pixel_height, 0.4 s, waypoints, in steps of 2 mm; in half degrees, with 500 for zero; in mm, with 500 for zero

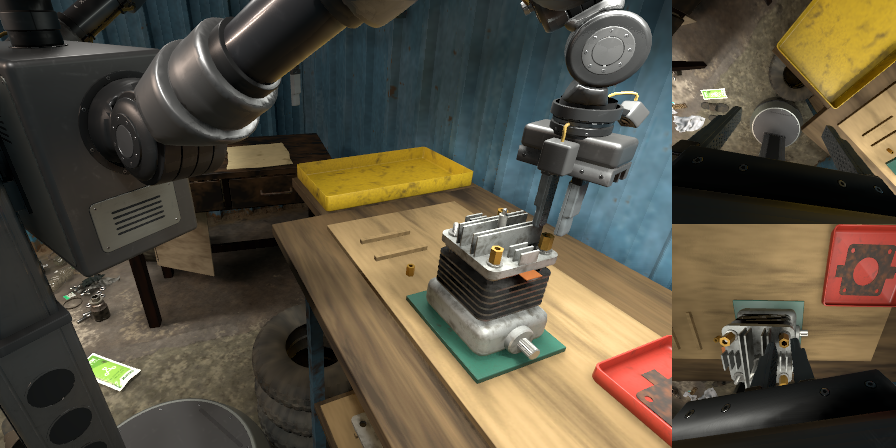R 283 244 452, 0 100 0, 58 0 -82, 19. L -148 194 1023, 0 100 0, 80 0 -61, 110. Camera 1297, 0 48 88, 100 0 0

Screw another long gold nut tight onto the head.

R552220526500398500500 L277097551500500500500
